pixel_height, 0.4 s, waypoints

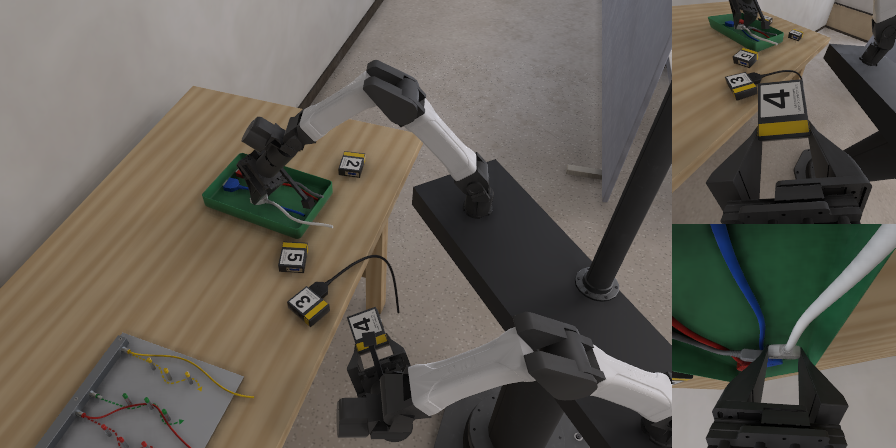R -235 1055 1071, -57 79 21, -58 -21 -78, 40. L 28 984 594, -8 47 88, 95 -24 22, 60. Camera 1096, -3 73 68, 100 4 0

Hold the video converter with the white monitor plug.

R259201029499499500513 L374346106503500496490
